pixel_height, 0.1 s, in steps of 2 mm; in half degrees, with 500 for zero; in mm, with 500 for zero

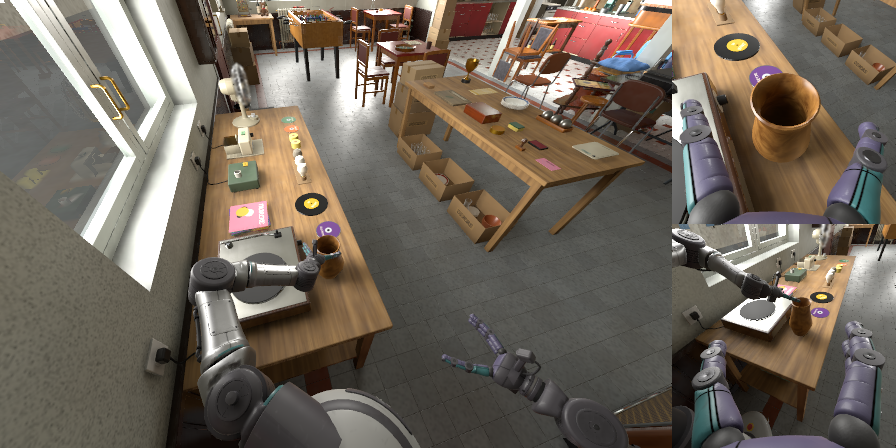R 232 470 140, -66 23 72, 73 -2 68, 83, tips 0 -50 96, 8 49 97, -8 49 97. L -47 649 473, 20 48 86, 97 1 -23, 83, tips 0 60 90, 8 -61 91, -8 -61 91. Camera 1640, 0 74 67, 100 0 0

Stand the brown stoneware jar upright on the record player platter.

R461338585 L321250490499499499500t500500500i500500499m500500499
